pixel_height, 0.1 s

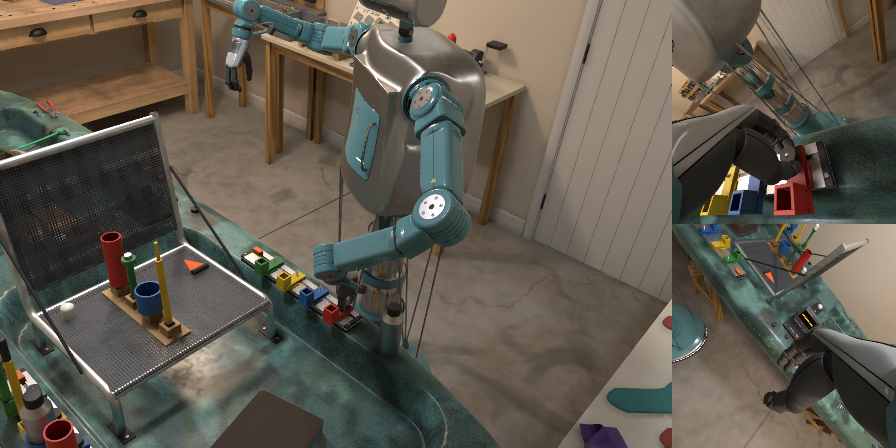R -247 758 1918, 17 95 26, -53 31 -79, 44, tips 15 17 125, 23 76 125, 7 76 126. L 90 1036 1203, 1 100 0, -35 0 -94, 20, tips 16 -28 124, 23 -62 125, 6 -63 125. Base. Camera 1066, 4 55 83, 100 -6 0

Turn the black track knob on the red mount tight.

R242081308500500500499t500500500i500500500m500500500 L344301029501520501485t502474490i498513495m500513494
